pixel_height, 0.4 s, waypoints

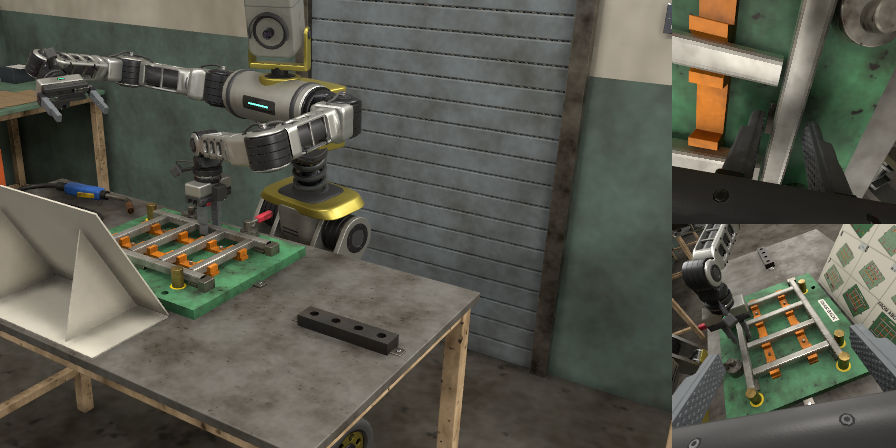R -603 422 1785, 65 42 -64, -70 0 -71, 110. L -293 680 1702, 0 100 0, 54 0 84, 34. Base. Camera 726, 1 36 93, 100 -2 0

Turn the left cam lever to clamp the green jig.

R080111304 L209212081500500500500 B500500500
